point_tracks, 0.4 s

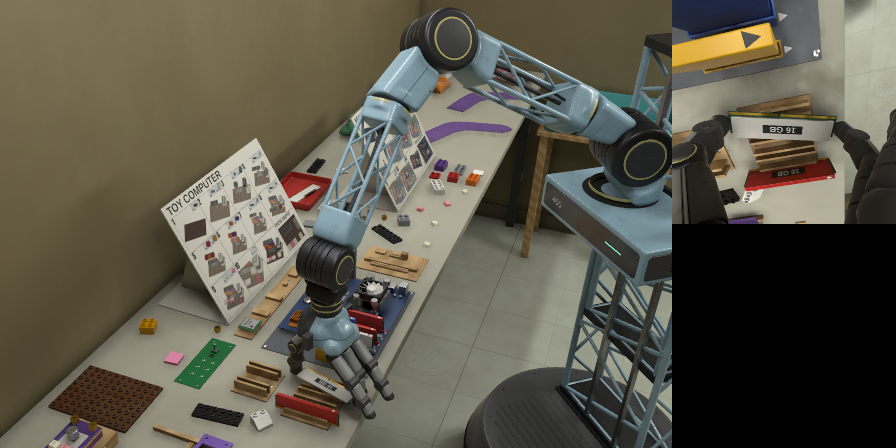R -17 310 1450, 0 87 50, 80 30 -52, 130, tips 0 -79 176, 30 123 158, 0 74 179, -30 122 159. Camera 1015, 1 -87 -50
0: (325.6, 331.9, 1.391)
1: (296.9, 365.1, 1.489)
2: (357.1, 396.1, 1.411)
3: (0.000, -0.079, 0.176)
4: (0.030, 0.123, 0.158)
5: (0.000, 0.074, 0.179)
6: (-0.030, 0.122, 0.159)

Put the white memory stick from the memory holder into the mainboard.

0: (325.9, 330.4, 1.390)
1: (300.2, 365.3, 1.484)
2: (354.0, 392.9, 1.414)
3: (0.000, -0.071, 0.177)
4: (0.030, 0.109, 0.169)
5: (0.000, 0.064, 0.181)
6: (-0.030, 0.108, 0.169)
